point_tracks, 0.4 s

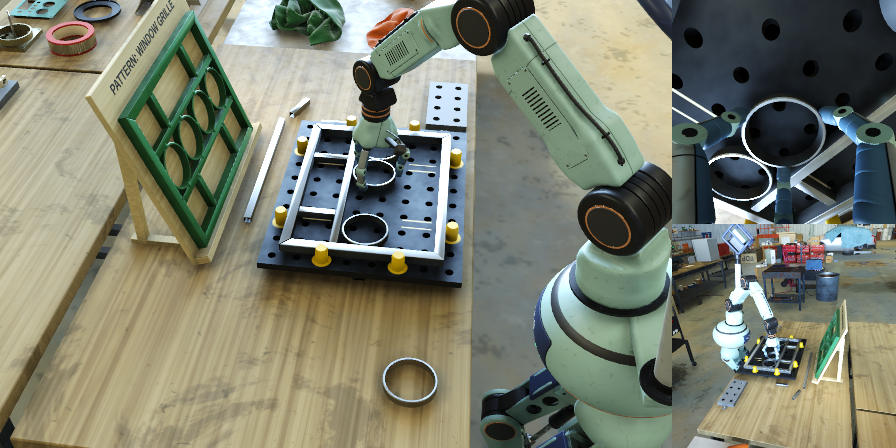R 84 -115 1694, 1 75 67, -100 3 -2, 89, tips 0 -53 146, 46 25 147, -45 26 147. Base. Camera 1098, -1 -75 -67
0: (374.5, 125.7, 1.614)
1: (397.7, 170.3, 1.695)
2: (348.5, 171.5, 1.693)
3: (0.000, -0.053, 0.146)
4: (0.046, 0.025, 0.147)
5: (-0.045, 0.026, 0.147)
base: (0.000, 0.000, 0.000)

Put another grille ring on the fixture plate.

0: (374.5, 125.0, 1.612)
1: (400.1, 169.5, 1.693)
2: (346.0, 170.8, 1.691)
3: (0.000, -0.058, 0.146)
4: (0.050, 0.028, 0.147)
5: (-0.050, 0.029, 0.147)
